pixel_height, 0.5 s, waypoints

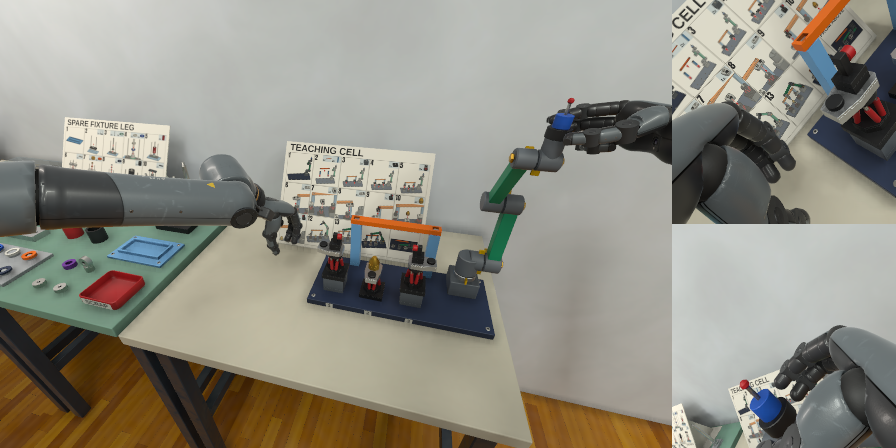R 331 129 439, -94 25 23, 23 0 97, 48, tips 17 15 123, 26 79 125, 6 79 124, -13 40 67. L -120 419 560, 1 100 0, -55 0 -84, 35, tips 17 -21 124, 26 -73 125, 6 -72 125, -13 -40 66. Base. Head 17 33. Camera 553, 0 55 84, 100 0 0

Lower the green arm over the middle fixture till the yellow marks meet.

R566130424500499500483t500508500i499490500m500490500r500500499 L282242133500499500499t500500500i500501500m500499500r500500500 B500500500 E499501
